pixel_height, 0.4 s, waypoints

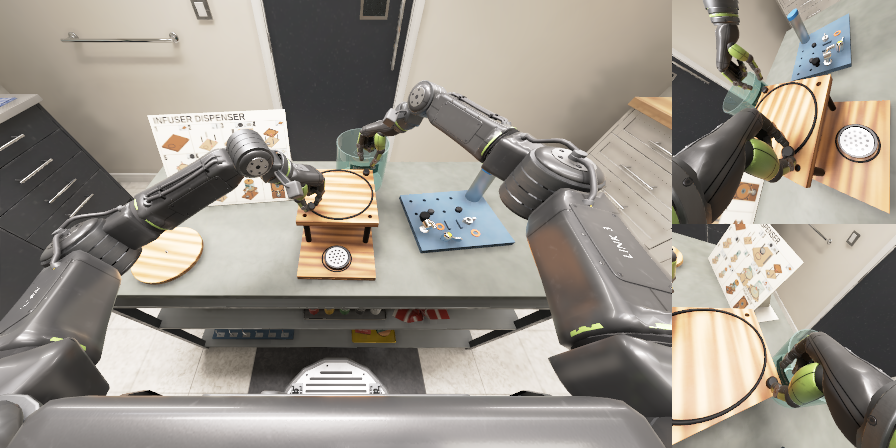R 94 409 567, -12 99 -10, -70 -2 72, 14, tips 15 26 124, 15 67 126, 6 43 74, -10 40 66, -21 39 59. L -64 429 404, -1 100 2, -75 1 -66, 8, tips 15 -30 124, 15 -61 125, 7 -45 63, -10 -43 56, -22 -42 51. Base. Head 0 52. Camera 602, 0 79 62, 100 0 0

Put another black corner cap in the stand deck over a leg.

R366159193500500499501t500499500i500500500m500500500r500500500l501500500 L303205173464498469492t501491498i502510497m500500500r500501500l500500500 B500500500 E500500
